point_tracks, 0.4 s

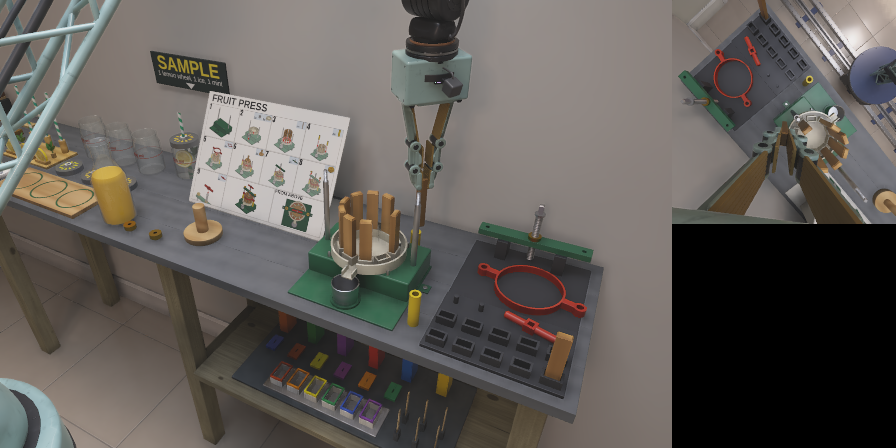R 172 -95 1023, 3 83 55, -97 16 -18, 11. Camera 737, -2 -83 -56
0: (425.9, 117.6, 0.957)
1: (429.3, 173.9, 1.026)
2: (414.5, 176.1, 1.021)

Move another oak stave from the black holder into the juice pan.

0: (400.8, 133.1, 0.991)
1: (404.5, 187.0, 1.060)
2: (390.8, 188.1, 1.057)
